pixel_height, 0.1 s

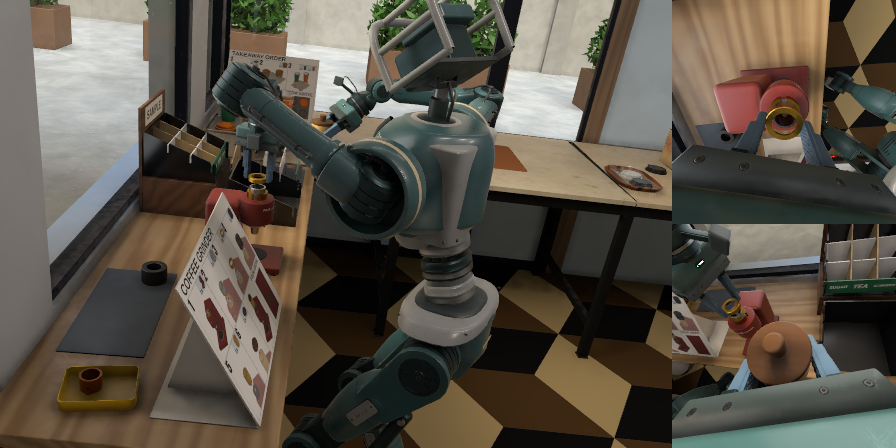R 4 488 1658, -74 64 -20, -27 0 96, 57. L -129 551 1487, 0 100 1, 95 0 -31, 48. Base. Camera 794, 5 41 91, 99 -11 0

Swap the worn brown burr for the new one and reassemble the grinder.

R316135306500500500485 L257179230500500500486 B500500500
